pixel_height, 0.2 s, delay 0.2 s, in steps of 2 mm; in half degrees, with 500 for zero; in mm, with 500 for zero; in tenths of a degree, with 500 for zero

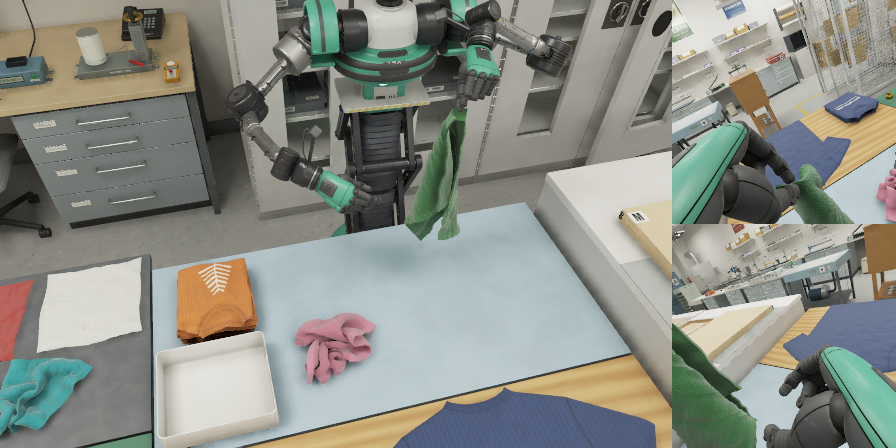R 81 902 990, 78 52 36, 46 -8 -88, 20, tips 15 22 124, 15 71 125, 6 43 74, -10 40 66, -21 40 59. L 281 706 1071, -26 90 -35, -9 34 94, 0, tips 17 -39 123, 18 -54 124, 6 -45 63, -10 -42 56, -22 -41 51. Base. Camera 2077, 0 71 70, 100 1 0

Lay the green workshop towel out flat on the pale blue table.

R389199579511499488501t500500500i500500500m500500500r500500500l501500499 L461104686500509500500t500482492i502517492m500501500r500500500l500500500 B500500500
